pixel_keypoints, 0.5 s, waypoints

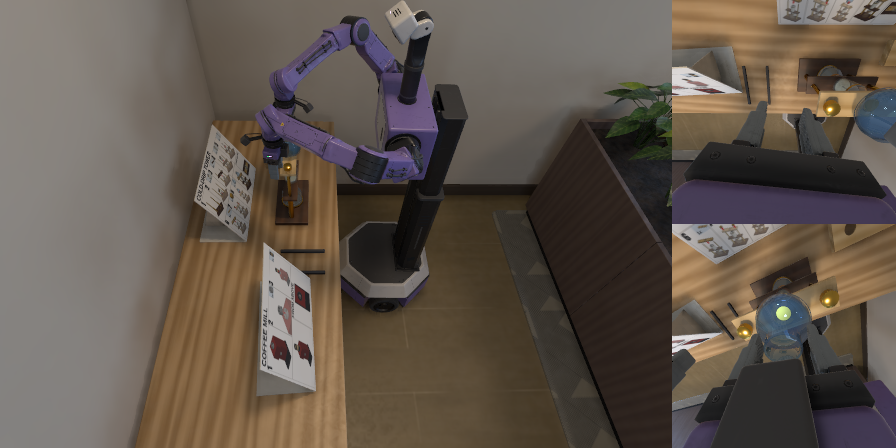R -178 -337 1479, -4 61 79, 18 -78 60, 64. L -202 -183 1370, -3 60 80, 15 -78 60, 46. Base. Camera 2109, 4 -60 -80

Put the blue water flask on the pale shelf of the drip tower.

R449312486448365487454343487 L437378500 B500500500
